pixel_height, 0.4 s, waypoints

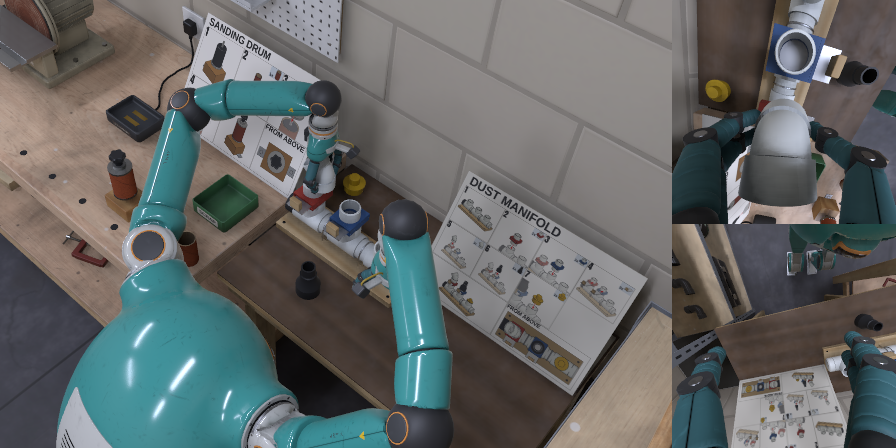R 138 1140 772, 0 100 0, -62 0 78, 126, tips 0 -75 146, 12 74 147, -12 74 147. L 21 1276 1211, 2 100 3, -49 3 -87, 48, tips 0 33 145, 12 -32 146, -12 -32 147. Base. Camera 1478, 3 76 65, 100 -4 0

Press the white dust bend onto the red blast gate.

R389310338 L313170198501524501486t500467488i500528492m500528492
